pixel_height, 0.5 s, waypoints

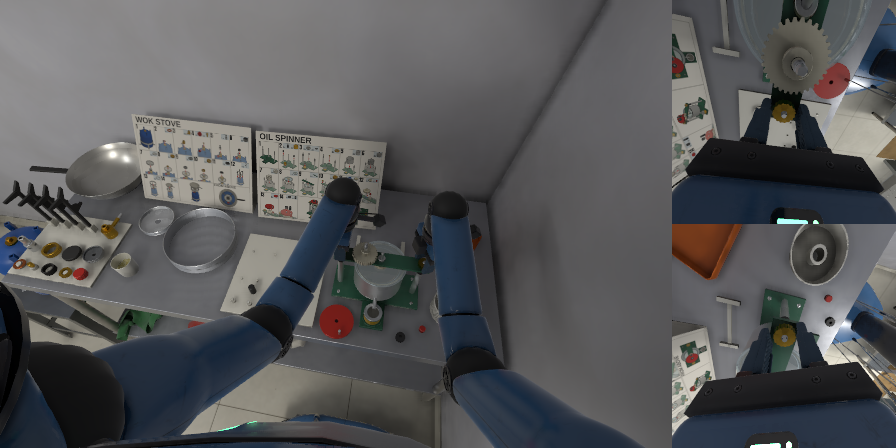R 231 759 425, 0 100 0, 25 0 -97, 36. L 15 759 462, -1 100 0, -18 -1 -98, 36. Base. Camera 951, 0 81 58, 100 0 0

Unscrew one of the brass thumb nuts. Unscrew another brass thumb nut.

R424261191500627500500 L340249192500627499499 B500500500
